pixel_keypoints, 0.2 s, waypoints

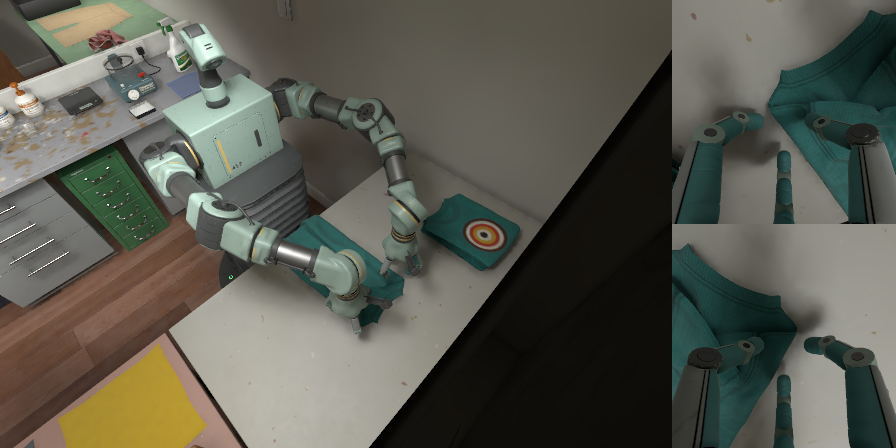R 42 234 910, 11 58 81, -72 61 -34, 53, tips 0 -35 147, 30 17 146, -30 17 147. L 169 124 986, 1 65 76, -73 53 -44, 53, tips 0 35 147, 30 -17 146, -30 -17 147. Base. Camera 901, -6 -62 -78

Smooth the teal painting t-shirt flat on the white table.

R510606514524620512504648512t500501500i500500500m500500500 L563529512548579509567555512t500500500i500500500m500500500 B500500500
